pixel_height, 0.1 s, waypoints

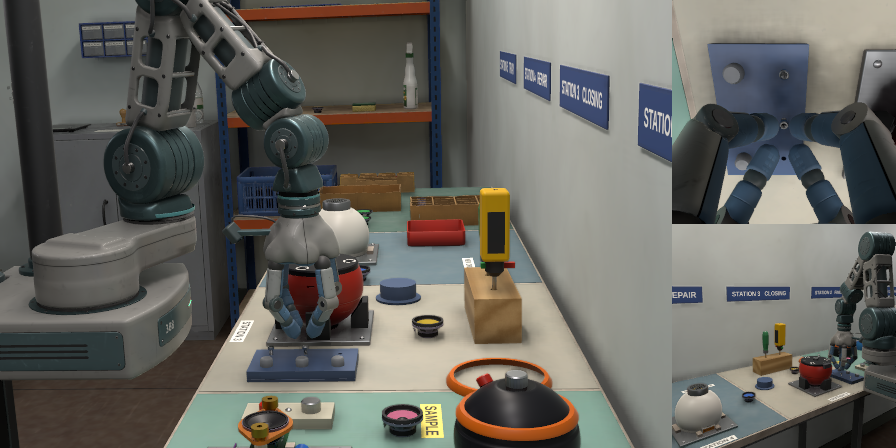R -61 405 1266, 0 100 0, 75 0 66, 20, tips 0 -19 158, 20 0 157, 0 19 158, -19 0 157. Base. Camera 467, -1 20 98, 100 4 0

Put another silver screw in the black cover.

R304338038499500499501t500500500i500500500m500500499 B501500500
